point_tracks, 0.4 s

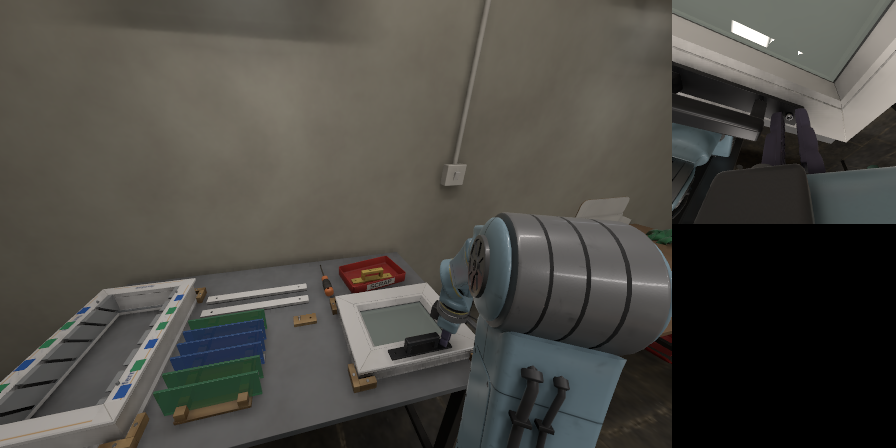R 275 293 567, 0 92 40, 68 -29 67, 12. Camera 557, 0 -92 -40
0: (453.9, 302.0, 0.518)
1: (441.4, 342.9, 0.556)
2: (446.0, 334.7, 0.578)

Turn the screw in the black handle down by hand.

0: (456.1, 302.6, 0.517)
1: (448.9, 345.1, 0.550)
2: (442.8, 333.9, 0.580)
